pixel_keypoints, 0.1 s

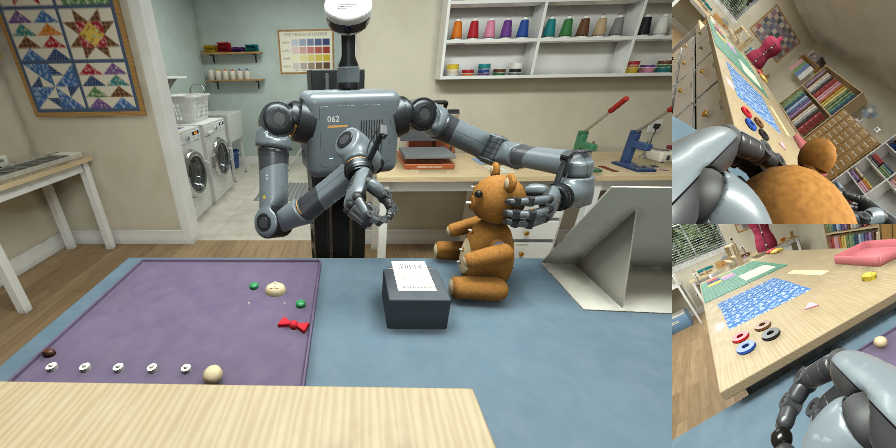R 105 -3 646, 65 73 -20, -66 42 -62, 3, tips 17 32 107, 25 57 109, 6 45 64, -14 43 57. L 371 -56 717, -99 -3 14, 15 -43 89, 96, tips 16 20 119, 28 -93 126, 6 -98 126, -17 -92 122. Base. Camera 469, -2 -91 -42

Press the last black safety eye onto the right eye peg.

R531424550574477541570481547t502509496i499490494m500500500r500500500 L725463500660448493674474508t501465507i500529499m499515500r497504500 B500500500
